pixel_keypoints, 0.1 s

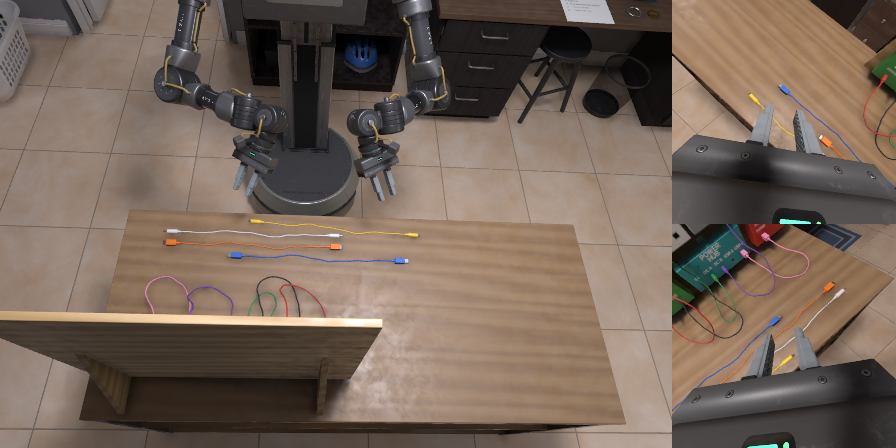R -257 -97 1249, -42 86 29, -85 -48 21, 29. L 142 -85 1266, 33 88 34, -85 44 -30, 29. Base. Camera 1261, 7 -46 -89

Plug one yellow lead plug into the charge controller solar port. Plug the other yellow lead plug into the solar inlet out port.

R431407513417467520406452524 L542416511552476519564462522 B500500500
